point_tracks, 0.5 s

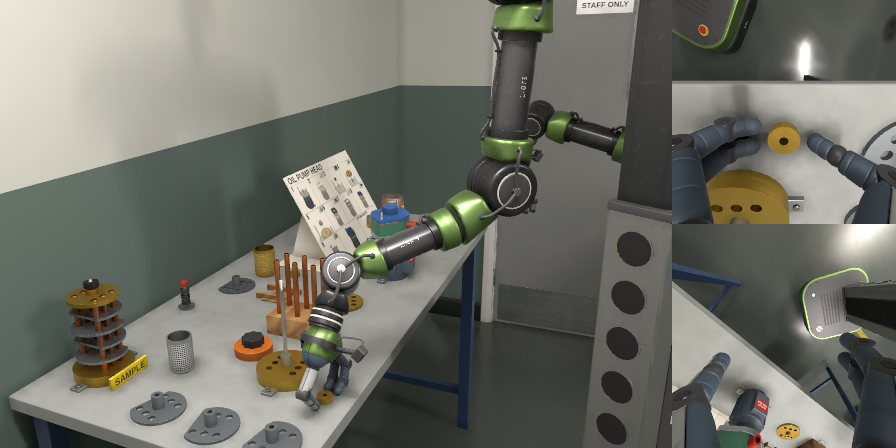R 464 -61 1607, 3 95 31, 42 27 -87, 120, tips 0 -69 145, 12 68 147, -12 68 146. L -21 325 1110, 3 95 30, -51 27 -82, 44, tips 0 31 129, 12 -30 131, -12 -30 131. Base. Camera 646, -3 -95 -30
0: (513.1, 155.4, 1.570)
1: (493.3, 194.0, 1.668)
2: (528.5, 206.5, 1.546)
3: (0.000, -0.069, 0.145)
4: (0.012, 0.068, 0.147)
5: (-0.012, 0.068, 0.146)
10: (321.1, 341.7, 1.073)
11: (314.1, 409.5, 1.083)
12: (332.4, 391.5, 1.136)
13: (0.000, 0.031, 0.129)
14: (0.012, -0.030, 0.131)
15: (-0.012, -0.030, 0.131)
base: (0.000, 0.000, 0.000)

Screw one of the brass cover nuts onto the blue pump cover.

0: (513.1, 155.4, 1.570)
1: (493.2, 194.0, 1.668)
2: (528.4, 206.5, 1.546)
4: (0.012, 0.067, 0.147)
10: (321.2, 341.9, 1.074)
11: (317.0, 407.0, 1.091)
12: (330.0, 394.1, 1.129)
13: (0.000, 0.022, 0.129)
14: (0.012, -0.020, 0.131)
15: (-0.012, -0.020, 0.131)
